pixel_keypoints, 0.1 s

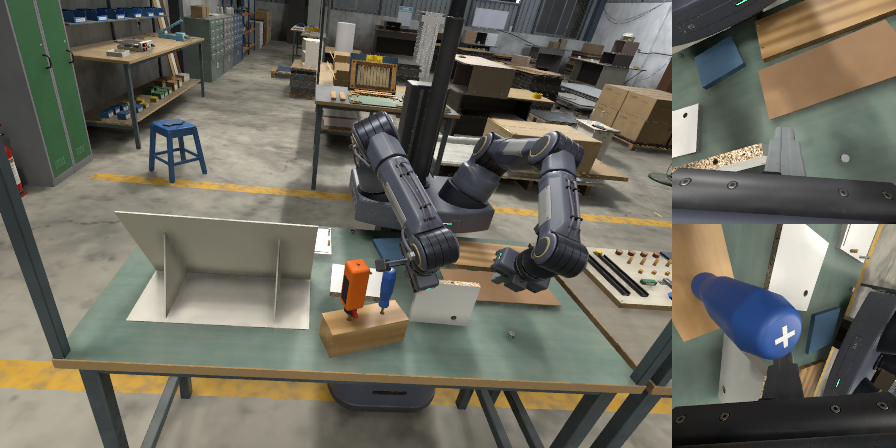R 174 116 918, -3 31 95, -25 -92 29, 0. L 389 131 927, -13 33 94, 87 49 -5, 0. Base. Camera 682, 11 -86 -49

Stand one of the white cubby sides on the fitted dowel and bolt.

R590532495581578480573543500 L699537514674574501666567503 B500500500
